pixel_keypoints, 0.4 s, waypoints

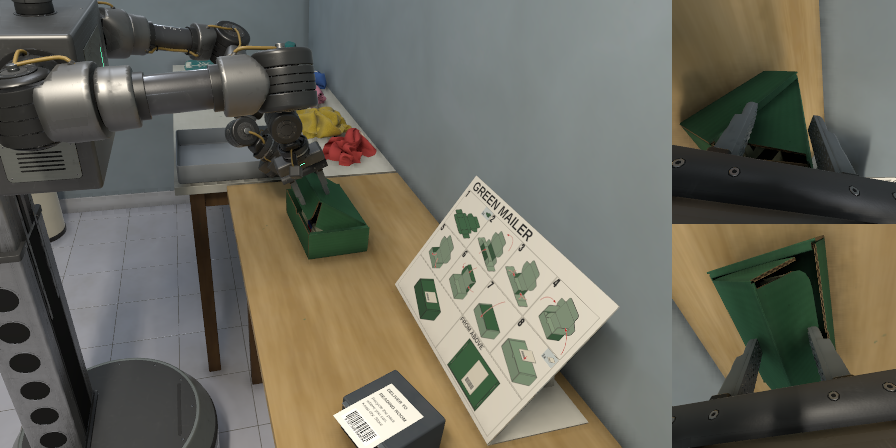R -54 -72 1252, 28 70 65, -91 41 -4, 52. L -75 -127 1387, 77 48 42, 64 -48 -60, 57. Base. Camera 1529, 5 -85 -52

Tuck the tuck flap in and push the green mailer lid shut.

R463403508490453507468469508 L434392501481416500462441503
